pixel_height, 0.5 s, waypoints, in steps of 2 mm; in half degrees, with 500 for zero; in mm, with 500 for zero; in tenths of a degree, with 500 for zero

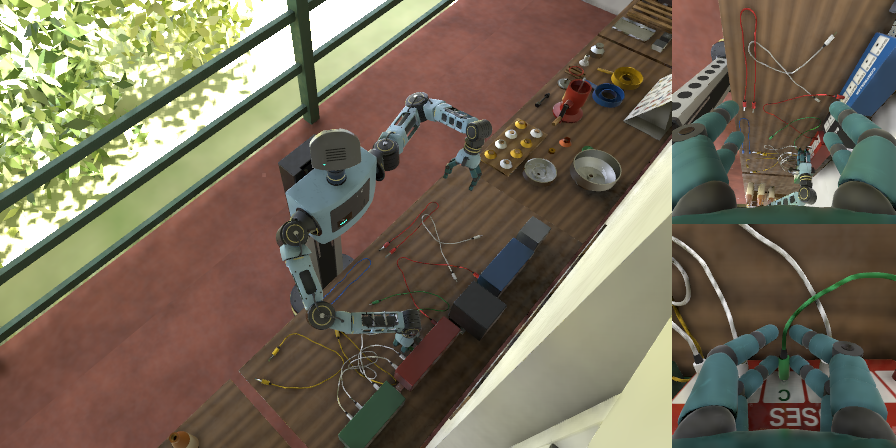R 181 1750 563, 0 100 0, 70 0 72, 10, tips 19 -13 131, 19 13 131, -19 13 131, -19 -13 131. L 407 1457 1099, -15 96 -22, 83 0 -56, 88, tips 19 52 131, 19 -52 131, -19 -52 131, -19 52 131. Base. Camera 2594, -4 85 53, 100 5 0

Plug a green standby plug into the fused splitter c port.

R405342422500500500490t500509500i500492500m500499500r500501500 L459178568500500500499t500500501m500500500r500500500 B500500500
